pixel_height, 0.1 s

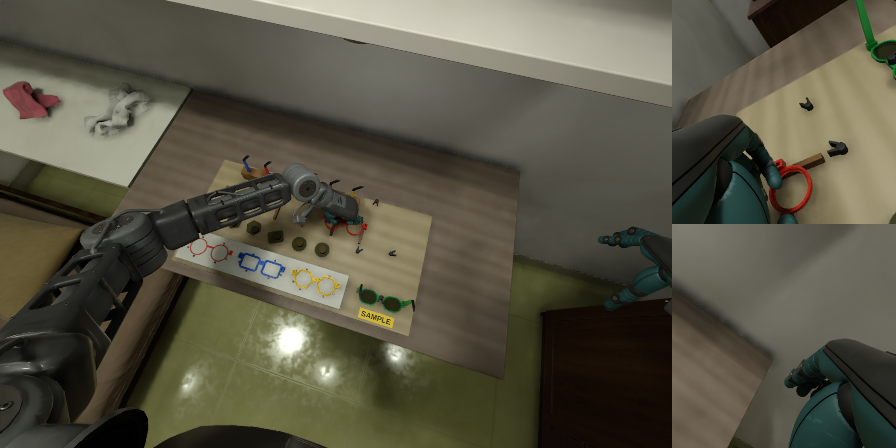R 477 480 99, 0 100 0, 30 0 96, 96, tips 15 -12 123, 21 106 124, 4 106 125, -13 107 122. L 19 763 300, -1 100 -1, -100 -1 7, 14, tips 18 -26 106, 18 -67 107, 7 -43 74, -10 -40 66. Base. Head 17 69. Camera 821, 0 93 36, 100 0 0

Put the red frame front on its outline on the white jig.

R610270341t500500500 L343219058500521499501t500500500m500500499r500500500
